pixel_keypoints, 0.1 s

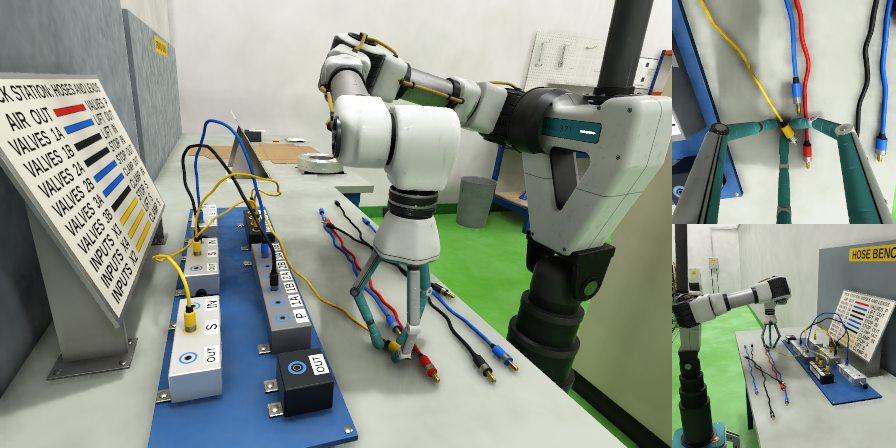R 81 175 531, -6 94 34, 93 18 -32, 24, tips 0 -18 199, 16 9 199, -16 9 199. Base. Camera 354, 6 -94 -35

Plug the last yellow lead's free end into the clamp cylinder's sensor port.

R565571500538675502571689500t500499500i501500500m500500500 B500500500
